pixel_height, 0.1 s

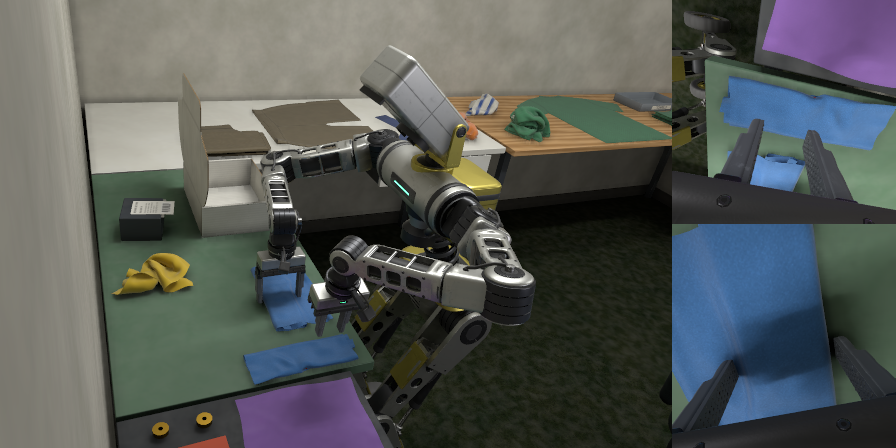R -44 881 1142, 2 100 -5, -93 0 -37, 92. L 77 781 916, -7 98 16, -93 0 -38, 39. Base. Camera 895, 6 50 86, 99 -11 0

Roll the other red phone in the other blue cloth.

R278293014500500500490 B500500500
